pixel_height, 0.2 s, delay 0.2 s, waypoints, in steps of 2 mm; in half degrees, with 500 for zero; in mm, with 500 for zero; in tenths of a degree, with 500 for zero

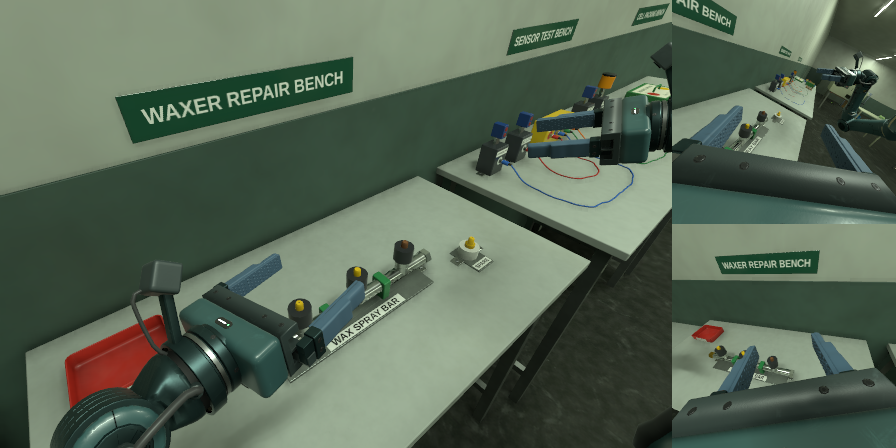R 315 206 499, -79 32 53, 51 -13 85, 74. L -31 272 263, 59 7 80, 80 -20 -57, 110. Base. Camera 1419, 0 60 80, 100 1 0

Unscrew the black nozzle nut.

R490172572450518481490 L308278574 B500500500
